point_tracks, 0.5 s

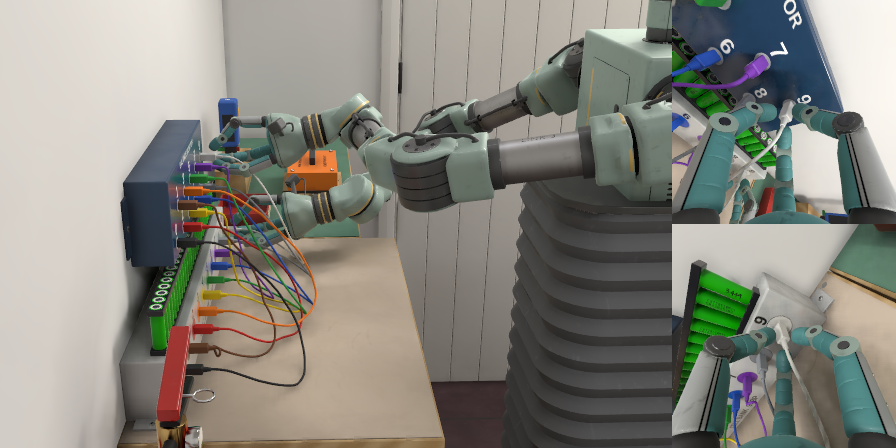R -184 9 1550, -97 24 6, 25 90 36, 20, tips 0 -18 147, 15 9 147, -15 9 146. L -197 -117 1372, -97 24 6, -25 -90 -37, 20, tips 0 18 147, 15 -9 147, -15 -9 146. Base. Camera 635, 0 -93 -37
0: (299.7, 212.9, 1.543)
1: (236.8, 218.7, 1.543)
2: (242.7, 237.1, 1.557)
3: (0.000, -0.018, 0.147)
4: (0.015, 0.009, 0.147)
5: (-0.015, 0.009, 0.146)
10: (287.6, 137.4, 1.365)
11: (216.4, 143.9, 1.365)
12: (223.4, 165.5, 1.379)
13: (0.000, 0.018, 0.147)
14: (0.015, -0.009, 0.147)
15: (-0.015, -0.009, 0.146)
base: (0.000, 0.000, 0.000)

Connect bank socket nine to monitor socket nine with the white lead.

0: (309.0, 199.1, 1.537)
1: (246.2, 208.9, 1.540)
2: (255.4, 230.1, 1.557)
3: (0.000, -0.022, 0.147)
4: (0.019, 0.011, 0.147)
5: (-0.018, 0.011, 0.147)
10: (298.6, 122.2, 1.353)
11: (227.4, 133.8, 1.357)
12: (238.0, 158.6, 1.373)
13: (0.000, 0.022, 0.147)
14: (0.018, -0.011, 0.146)
15: (-0.018, -0.010, 0.147)
base: (-0.001, 0.000, -0.001)
